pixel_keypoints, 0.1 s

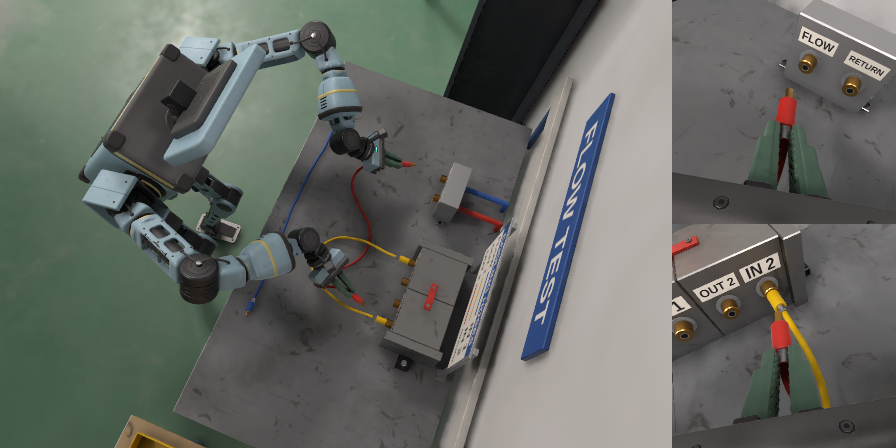R 38 193 1686, 61 71 35, -63 70 -32, 10. L 193 -192 1850, 80 24 55, -2 93 -38, 10. Base. Camera 1737, 5 -38 -93

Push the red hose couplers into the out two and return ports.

R489552505519585507516594508 L533395500561423497562414495 B500500500
